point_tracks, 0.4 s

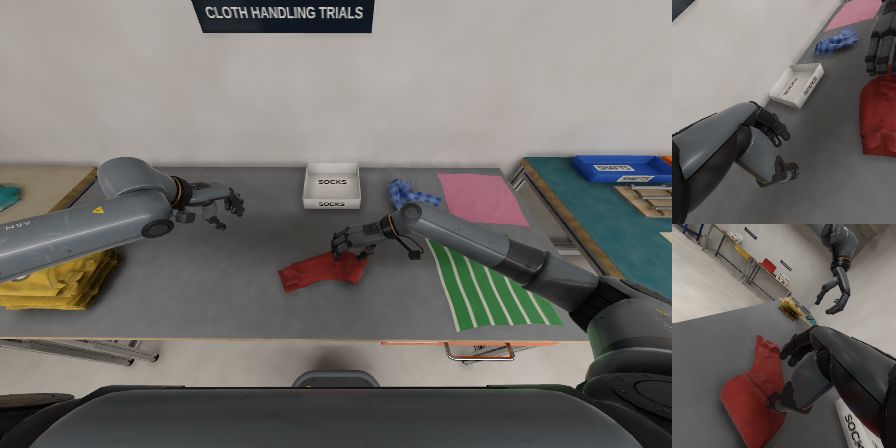R 37 93 654, -35 60 72, -94 -17 -31, 56, tips 17 10 124, 27 83 124, 6 83 125, -16 83 121. L -276 -16 578, 0 61 79, -45 71 -54, 36, tips 17 -21 123, 26 -73 125, 6 -73 125, -15 -73 121. Base. Head 0 52. Camera 1455, 0 -62 -79
0: (365.9, 231.5, 0.567)
1: (359.3, 256.4, 0.666)
2: (335.4, 253.2, 0.642)
3: (0.017, 0.010, 0.124)
4: (0.027, 0.083, 0.124)
5: (0.006, 0.083, 0.125)
6: (-0.016, 0.083, 0.121)
10: (207.2, 181.9, 0.483)
11: (220.2, 224.7, 0.563)
12: (235.7, 209.6, 0.593)
13: (0.017, -0.021, 0.123)
14: (0.026, -0.073, 0.125)
15: (0.006, -0.073, 0.125)
16: (-0.015, -0.073, 0.121)
base: (0.000, 0.000, 0.000)
head: (-0.002, 0.908)

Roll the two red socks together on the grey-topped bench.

0: (371.5, 234.2, 0.563)
1: (360.6, 258.3, 0.659)
2: (342.4, 254.4, 0.643)
3: (0.018, 0.027, 0.122)
4: (0.026, 0.073, 0.124)
5: (0.006, 0.078, 0.124)
6: (-0.016, 0.078, 0.121)
10: (207.1, 181.9, 0.483)
11: (220.2, 224.7, 0.563)
12: (235.7, 209.6, 0.593)
16: (-0.015, -0.074, 0.121)
head: (0.000, 0.908)
